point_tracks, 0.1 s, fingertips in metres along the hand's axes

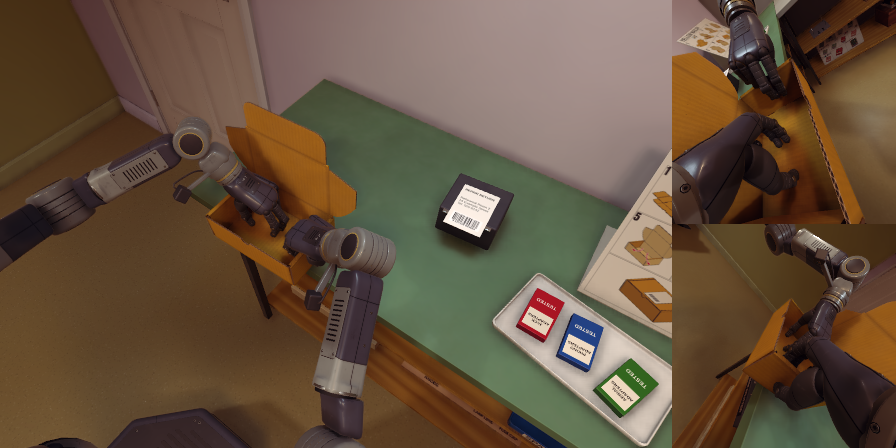R -57 65 878, -2 35 94, -81 -55 19, 17, tips 16 35 123, 23 67 125, 6 67 124, -10 42 60, -21 40 54. L -158 3 955, 5 58 82, -92 -29 26, 43, tips 15 -18 124, 24 -75 125, 6 -76 125, -10 -40 66, -21 -39 59. Base. Camera 1598, -3 -60 -80
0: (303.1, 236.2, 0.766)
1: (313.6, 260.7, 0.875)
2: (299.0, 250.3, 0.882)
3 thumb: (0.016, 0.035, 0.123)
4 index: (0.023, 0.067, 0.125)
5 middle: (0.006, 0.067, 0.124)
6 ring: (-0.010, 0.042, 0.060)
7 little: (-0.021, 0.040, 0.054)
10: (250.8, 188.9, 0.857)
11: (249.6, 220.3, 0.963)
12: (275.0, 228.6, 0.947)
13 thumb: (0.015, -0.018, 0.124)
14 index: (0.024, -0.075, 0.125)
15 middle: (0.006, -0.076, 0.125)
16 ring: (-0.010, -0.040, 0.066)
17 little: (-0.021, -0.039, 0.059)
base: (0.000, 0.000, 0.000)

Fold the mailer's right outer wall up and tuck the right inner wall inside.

0: (303.6, 236.0, 0.768)
1: (310.9, 258.5, 0.878)
2: (302.3, 252.3, 0.882)
3 thumb: (0.018, 0.056, 0.114)
4 index: (0.022, 0.056, 0.122)
5 middle: (0.006, 0.056, 0.120)
6 ring: (-0.010, 0.042, 0.058)
10: (253.0, 193.5, 0.867)
11: (248.7, 222.7, 0.974)
12: (277.3, 232.6, 0.957)
13 thumb: (0.015, -0.016, 0.125)
14 index: (0.024, -0.087, 0.126)
16 ring: (-0.010, -0.041, 0.066)
